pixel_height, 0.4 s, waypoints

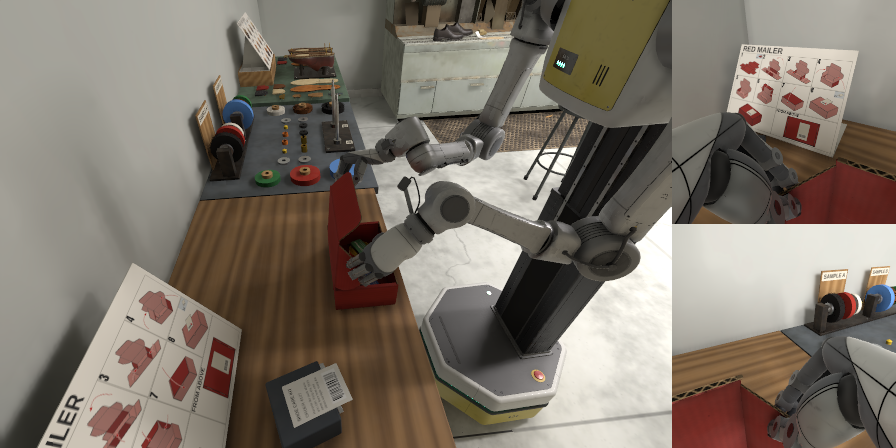R 5 527 752, -41 83 -39, -75 -7 65, 0, tips 17 44 133, 22 57 136, 6 57 133, -11 55 131. L 29 526 467, -47 83 30, 63 7 78, 0, tips 17 -42 134, 27 -54 136, 8 -55 135, -11 -51 131. Base. Camera 715, -2 65 76, 100 2 0

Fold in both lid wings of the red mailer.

R342191189500504497500t501529485i499479489m500496498r500496498 L354264189501496498500t504468485i493519491m498511494r500504498 B500500500
